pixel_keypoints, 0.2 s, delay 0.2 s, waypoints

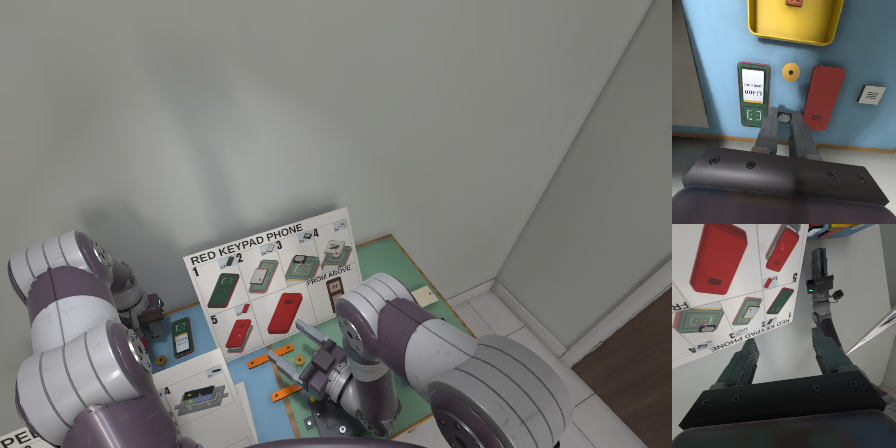R -101 246 674, -81 -41 43, -59 55 -59, 75. L -466 278 822, -1 73 69, -93 24 -27, 19. Base. Camera 831, 0 -72 -69

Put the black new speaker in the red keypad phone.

R497725499466648500435700499 L325607563335647558347640557 B500500500
